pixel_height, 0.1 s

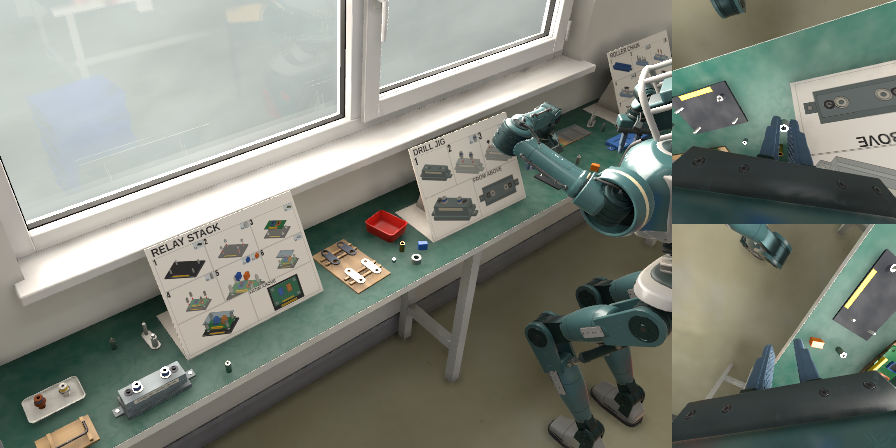R 994 1099 1836, 0 100 0, -99 0 15, 28. L 648 1110 1754, -4 99 15, -99 -1 -16, 12. Base. Camera 1229, 0 61 79, 100 0 0

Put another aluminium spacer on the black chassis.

R626148130500500500500 L538162106501509499495 B500500500
